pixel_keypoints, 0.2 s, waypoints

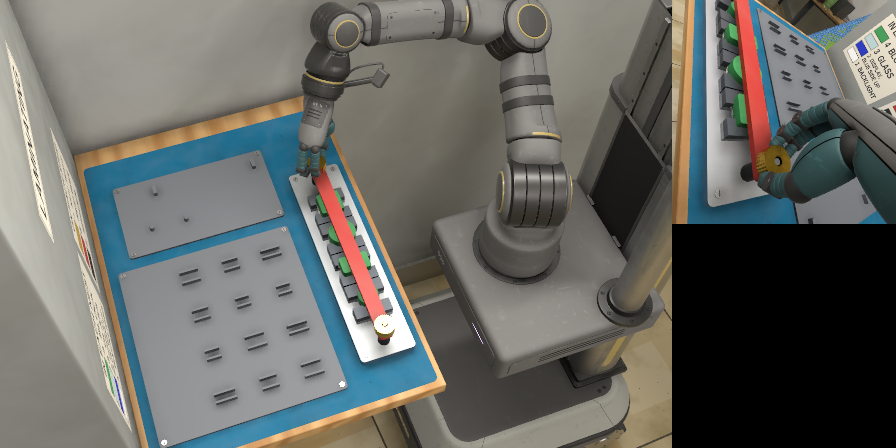R -30 -98 1381, 0 54 84, -40 77 -50, 22, tips 12 23 104, 21 57 105, 5 58 105. Base. Camera 1980, 0 -55 -83

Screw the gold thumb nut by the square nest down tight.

R478331501488400495473410505t502515496i499491497m500492497 B500500500
